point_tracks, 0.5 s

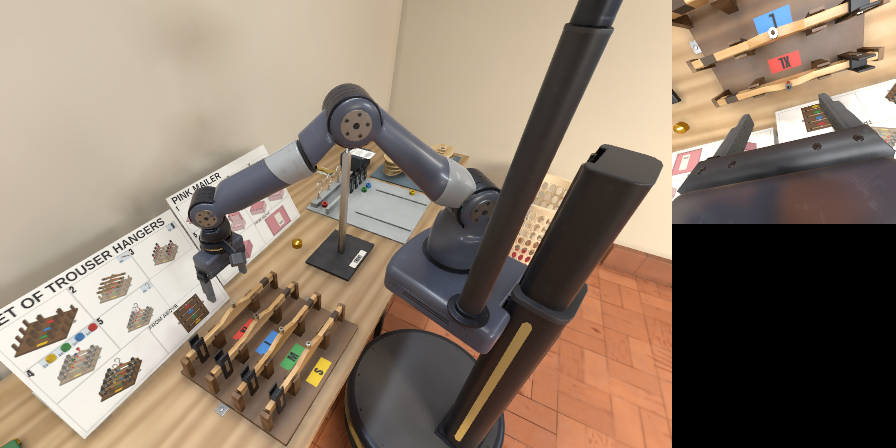R -265 142 821, -3 79 62, -49 53 -69, 96. Base. Camera 776, 4 -80 -60
0: (217.2, 244.6, 0.747)
1: (242.7, 266.5, 0.861)
2: (208.7, 297.4, 0.780)
base: (0.000, 0.000, 0.000)

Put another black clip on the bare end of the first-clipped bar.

0: (251.8, 203.9, 0.857)
1: (269.0, 229.0, 0.967)
2: (244.3, 250.4, 0.895)
